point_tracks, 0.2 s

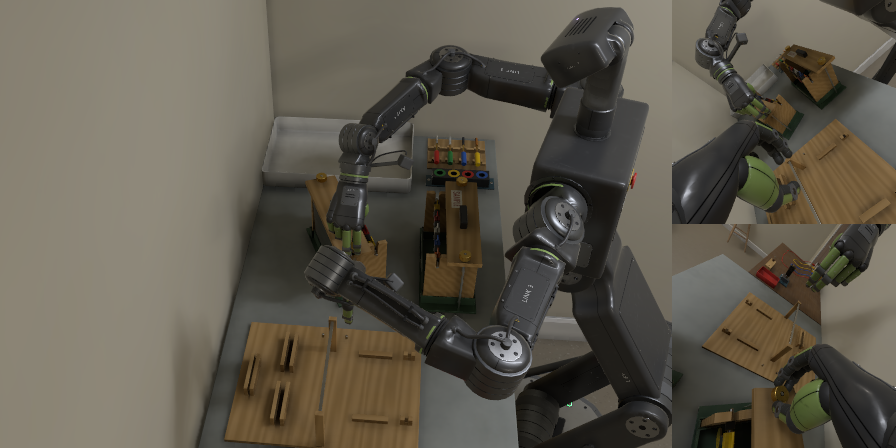R 40 44 1774, 1 74 67, -23 65 -72, 16, tips 12 31 124, 23 61 125, 6 62 124, -10 43 56, -22 42 51. L 28 154 1545, 1 75 66, -21 65 -73, 31, tips 15 -24 124, 23 -70 125, 6 -69 125, -10 -40 66, -21 -39 59. Base. Camera 1390, -1 -74 -67
0: (354.1, 200.3, 1.694)
1: (355.8, 238.1, 1.787)
2: (352.2, 249.5, 1.761)
3: (0.012, 0.031, 0.124)
4: (0.023, 0.061, 0.125)
5: (0.006, 0.062, 0.124)
6: (-0.010, 0.043, 0.056)
7: (-0.022, 0.042, 0.051)
10: (350.7, 259.8, 1.465)
11: (347.5, 317.0, 1.526)
12: (353.0, 297.1, 1.563)
13: (0.015, -0.024, 0.124)
14: (0.023, -0.070, 0.125)
15: (0.006, -0.069, 0.125)
16: (-0.010, -0.040, 0.066)
17: (-0.021, -0.039, 0.059)
base: (0.000, 0.000, 0.000)

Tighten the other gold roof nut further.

0: (354.4, 200.6, 1.694)
1: (355.4, 240.6, 1.781)
2: (353.3, 247.4, 1.766)
3: (0.017, 0.044, 0.120)
4: (0.022, 0.055, 0.123)
5: (0.006, 0.056, 0.121)
6: (-0.011, 0.043, 0.056)
7: (-0.021, 0.042, 0.051)
10: (350.9, 259.7, 1.465)
11: (347.7, 317.0, 1.526)
12: (353.1, 297.0, 1.563)
17: (-0.021, -0.039, 0.058)
